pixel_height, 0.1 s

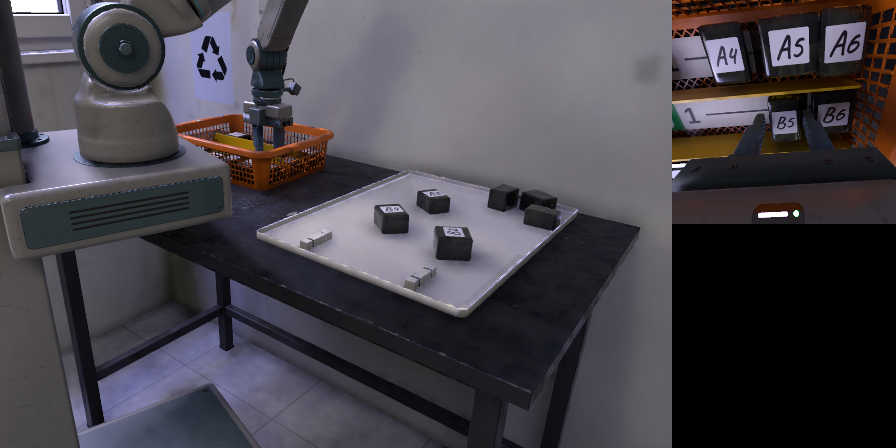R -149 336 1227, 0 100 0, 82 0 -57, 46. Base. Camera 379, 1 38 92, 100 -3 0

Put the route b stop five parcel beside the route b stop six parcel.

R267145065500500500505 B500500500
